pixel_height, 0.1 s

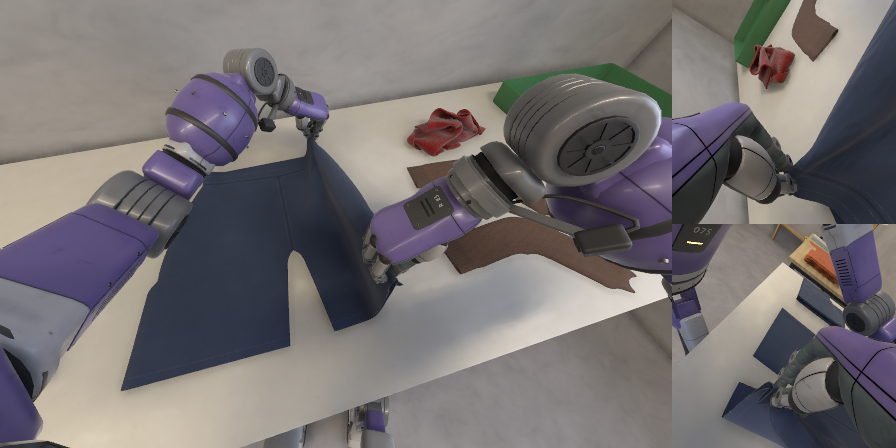R 78 312 122, -2 100 0, -97 -2 -23, 0, tips 19 48 124, 22 63 126, 2 51 125, -13 51 122. L -62 397 522, -10 94 33, -96 1 -30, 0, tips 15 -38 125, 21 -52 126, 3 -47 126, -12 -47 122. Base. Head 5 58. Camera 489, 0 85 53, 100 0 0

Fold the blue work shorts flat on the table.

R391268177500500500500t502538477i498474489m502489494r500500500 L311133092t506457476i497528486m503513492r500499500 B493519500 E500500
